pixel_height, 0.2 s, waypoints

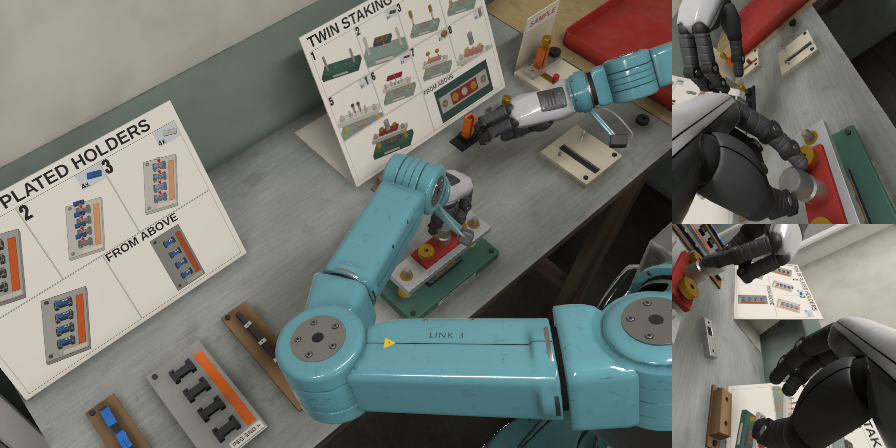R 251 835 794, -47 84 27, -87 -38 -31, 33, tips 15 23 124, 24 71 125, 6 71 125. L 155 864 632, 0 100 0, -57 0 -83, 4, tips 2 -31 124, 27 -56 126, 7 -45 69. Base. Camera 1006, -2 81 59, 100 2 0

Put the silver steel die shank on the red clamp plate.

R495134172t500500500i501500500m499501500 L445223142500500500502t497500500i504498500m500500499 B500500499
